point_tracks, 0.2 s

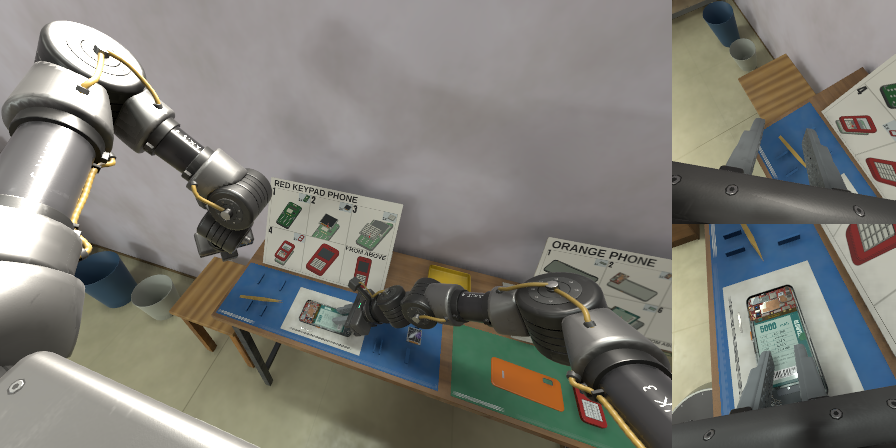R 10 260 785, -63 34 70, 39 -64 66, 24. L -276 55 682, -38 24 89, 87 -24 43, 42. Camera 775, 0 -71 -70
0: (368.8, 309.7, 0.701)
1: (335.6, 321.4, 0.771)
2: (341.5, 308.2, 0.800)
10: (224.2, 235.8, 0.574)
11: (236.0, 242.1, 0.695)
12: (209.8, 249.1, 0.668)

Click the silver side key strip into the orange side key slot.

0: (368.3, 310.2, 0.714)
1: (334.7, 322.8, 0.779)
2: (339.6, 309.4, 0.809)
10: (232.1, 236.7, 0.587)
11: (238.9, 245.6, 0.704)
12: (214.3, 255.4, 0.672)
